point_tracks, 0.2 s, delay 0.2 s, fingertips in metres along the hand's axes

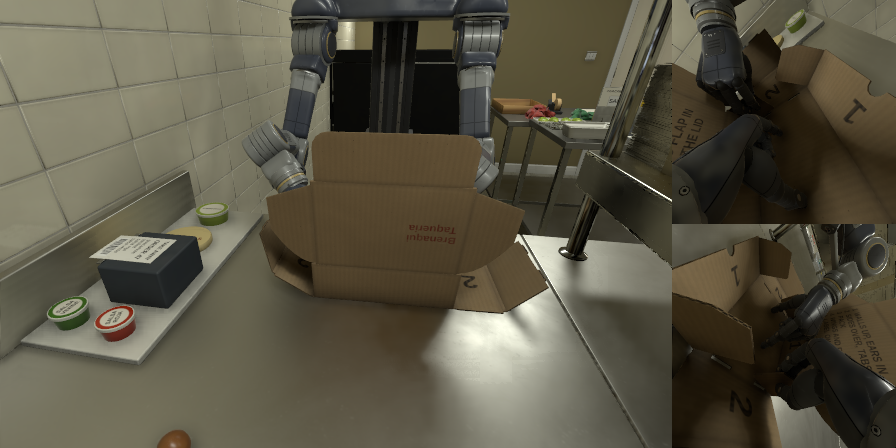R -25 65 631, -4 100 5, 96 5 -27, 0, tips 13 39 123, 24 50 124, 5 51 125, -10 43 56, -22 42 51. L 97 93 661, -1 89 45, 100 2 -3, 66, tips 15 10 123, 15 -100 125, 6 -44 75, -10 -40 66, -22 -39 59. Base. Camera 404, 0 -89 -46
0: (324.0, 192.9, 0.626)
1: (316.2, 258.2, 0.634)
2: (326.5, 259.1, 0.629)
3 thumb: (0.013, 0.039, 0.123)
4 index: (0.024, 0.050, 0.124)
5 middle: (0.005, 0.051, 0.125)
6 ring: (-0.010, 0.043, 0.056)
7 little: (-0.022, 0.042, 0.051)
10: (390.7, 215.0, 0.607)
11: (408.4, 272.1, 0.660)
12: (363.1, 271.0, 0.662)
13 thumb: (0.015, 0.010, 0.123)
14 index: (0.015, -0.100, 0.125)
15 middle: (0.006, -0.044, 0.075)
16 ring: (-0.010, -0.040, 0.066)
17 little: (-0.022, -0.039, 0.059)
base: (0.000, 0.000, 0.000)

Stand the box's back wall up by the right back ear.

0: (322.5, 201.9, 0.625)
1: (314.3, 266.9, 0.635)
2: (324.7, 268.0, 0.630)
3 thumb: (0.017, 0.056, 0.116)
4 index: (0.022, 0.043, 0.121)
5 middle: (0.005, 0.041, 0.120)
7 little: (-0.021, 0.041, 0.051)
10: (392.5, 188.6, 0.583)
11: (410.4, 249.3, 0.638)
12: (364.5, 248.7, 0.640)
13 thumb: (0.016, 0.011, 0.123)
14 index: (0.016, -0.098, 0.126)
17 little: (-0.021, -0.039, 0.059)
